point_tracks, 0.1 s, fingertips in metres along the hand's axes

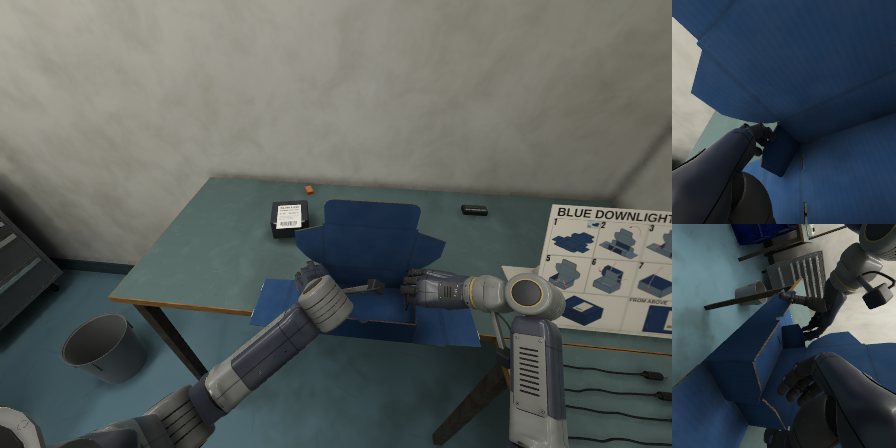R 199 165 640, -1 20 98, -100 -7 0, 38, tips 15 21 125, 21 73 125, 4 73 125, -13 74 122, -28 76 109. L -35 183 672, -2 68 73, 25 71 -65, 96, tips 15 30 111, 21 -123 113, 3 -125 113, -13 -117 116, -28 -115 95. Base. Camera 645, 0 -75 -66
0: (441.1, 297.6, 0.522)
1: (433.5, 295.1, 0.640)
2: (408.6, 293.3, 0.640)
3 thumb: (0.015, 0.021, 0.125)
4 index: (0.021, 0.073, 0.125)
5 middle: (0.004, 0.073, 0.125)
6 ring: (-0.013, 0.074, 0.122)
7 little: (-0.028, 0.076, 0.109)
10: (319.8, 271.2, 0.584)
11: (326.2, 321.1, 0.634)
12: (315.8, 278.3, 0.710)
13 thumb: (0.015, 0.030, 0.111)
14 index: (0.021, -0.123, 0.113)
15 middle: (0.003, -0.125, 0.113)
16 ring: (-0.013, -0.117, 0.116)
17 little: (-0.028, -0.115, 0.095)
base: (0.000, 0.000, 0.000)

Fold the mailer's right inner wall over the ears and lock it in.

0: (470.3, 298.4, 0.518)
1: (453.4, 301.7, 0.635)
2: (426.2, 298.2, 0.630)
3 thumb: (0.015, 0.016, 0.124)
4 index: (0.021, 0.076, 0.125)
5 middle: (0.004, 0.077, 0.125)
6 ring: (-0.012, 0.077, 0.122)
7 little: (-0.028, 0.079, 0.109)
10: (320.0, 272.4, 0.592)
11: (326.3, 322.8, 0.638)
12: (316.0, 280.8, 0.716)
13 thumb: (0.015, 0.028, 0.113)
14 index: (0.021, -0.119, 0.115)
15 middle: (0.004, -0.121, 0.115)
